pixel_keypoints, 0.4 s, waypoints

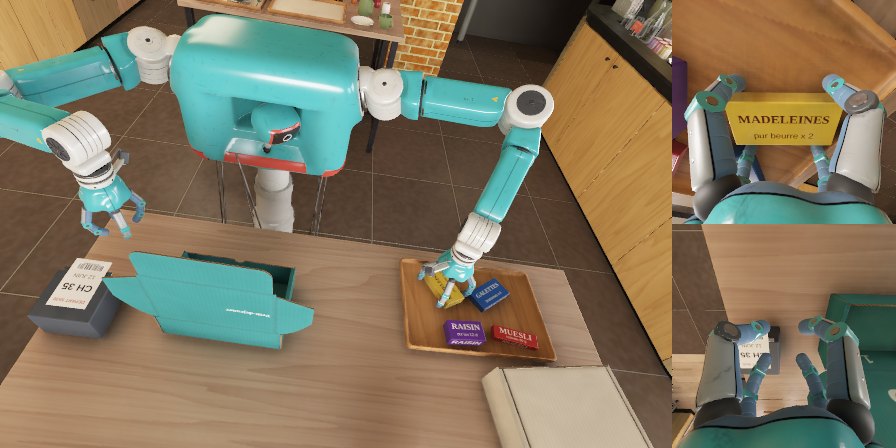R -444 0 739, -13 65 75, 65 63 -42, 46, tips 0 -29 123, 30 0 123, 0 30 123, -29 0 123. L 277 157 929, -14 65 75, -93 -34 13, 104, tips 0 59 123, 59 0 123, 0 -59 124, -59 0 123. Base. Camera 1636, 13 -65 -75

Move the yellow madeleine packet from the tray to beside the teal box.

R264434501280485499290512502t500500500i500500500m500500500r501500500 L623549500586578498624600502t500486500i488500500m500511500r512500500
